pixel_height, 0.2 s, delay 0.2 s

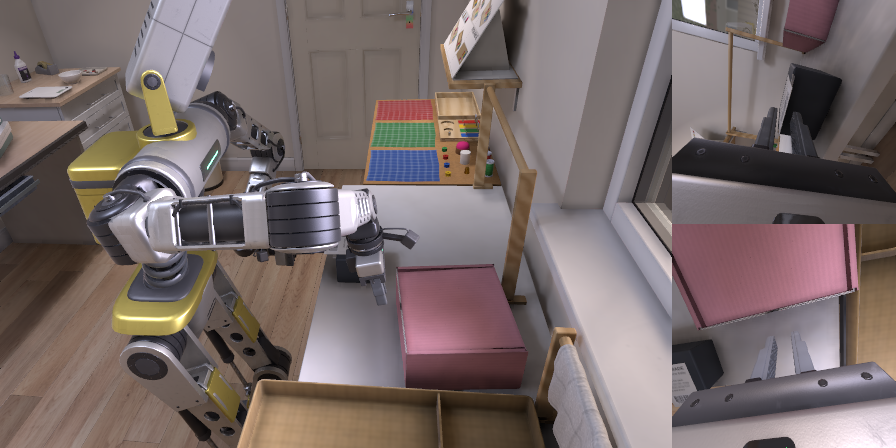R 50 660 740, 19 98 -1, -5 -1 -100, 21. L -84 734 1022, 99 0 -12, 0 100 -1, 20. Base. Camera 810, -3 55 83, 100 6 0

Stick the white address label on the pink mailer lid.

L325244076501500500497 B500500500
